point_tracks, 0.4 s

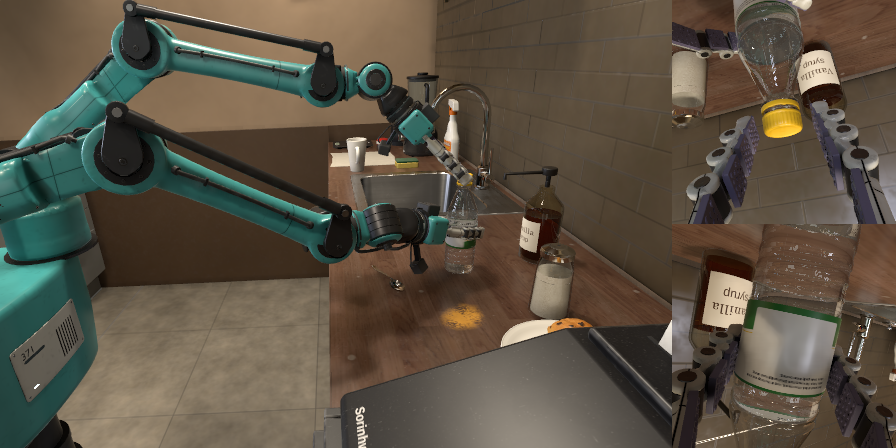R 276 8 905, 76 2 64, -62 -26 74, 62. L 257 -107 859, 72 67 18, 11 -36 93, 45. Camera 447, -4 -93 -36
0: (427.3, 225.9, 0.827)
1: (477.9, 232.1, 0.874)
2: (446.2, 222.0, 0.935)
10: (419.4, 130.0, 0.837)
11: (456.5, 167.4, 0.889)
12: (461.9, 175.3, 0.828)

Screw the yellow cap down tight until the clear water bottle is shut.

0: (427.4, 226.0, 0.828)
1: (476.0, 231.6, 0.878)
2: (448.0, 222.6, 0.932)
10: (434.5, 134.2, 0.775)
11: (448.9, 167.6, 0.875)
12: (474.7, 173.4, 0.825)
